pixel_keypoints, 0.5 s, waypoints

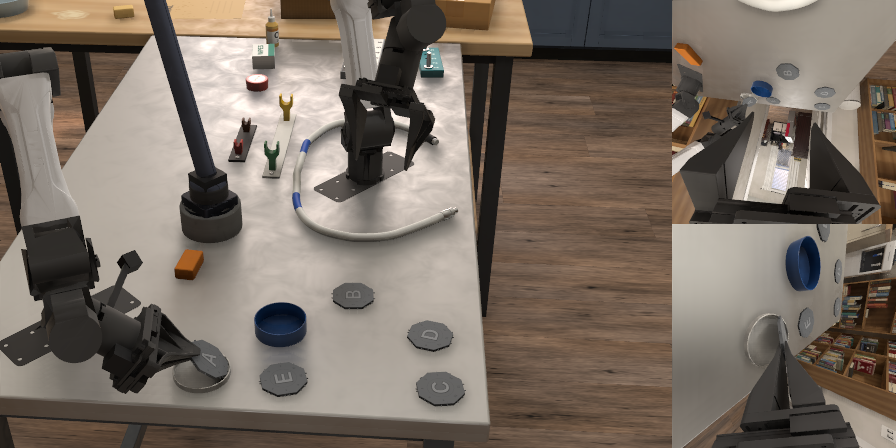R -189 165 1212, 78 48 40, 62 -68 -39, 3. L 68 -99 1371, -26 96 -10, 94 22 -27, 75. Camera 838, -1 -84 -54

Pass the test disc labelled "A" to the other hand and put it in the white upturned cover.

R276626500341712508371660492 L565285500574409500516390500
